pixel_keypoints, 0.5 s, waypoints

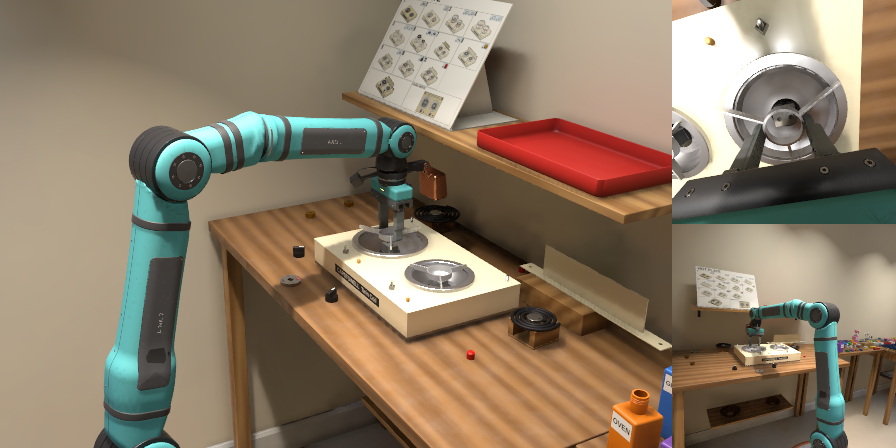R 127 16 1880, 1 93 38, -46 -33 82, 53. Base. Camera 826, -1 -93 -38

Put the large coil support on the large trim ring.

R553436501559515503545502499 B500500500
